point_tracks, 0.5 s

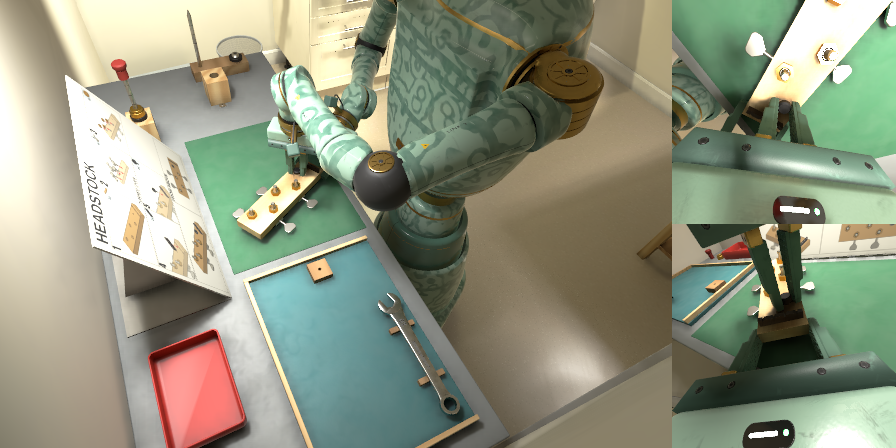R -55 -134 1017, -53 81 -23, -83 -46 31, 63. L -88 -125 977, -4 62 79, -97 -20 10, 16. Base. Camera 751, 5 -61 -79
0: (338.6, 127.6, 1.044)
1: (326.1, 173.8, 1.004)
2: (297.5, 159.1, 1.029)
10: (294.7, 126.0, 0.883)
11: (288.6, 166.4, 0.979)
12: (304.1, 169.4, 0.975)
base: (0.000, 0.000, 0.000)

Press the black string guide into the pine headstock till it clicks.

0: (338.6, 127.7, 1.044)
1: (324.2, 173.0, 1.005)
2: (299.1, 160.1, 1.028)
10: (294.8, 129.1, 0.889)
11: (292.2, 169.6, 0.984)
12: (300.6, 171.2, 0.982)
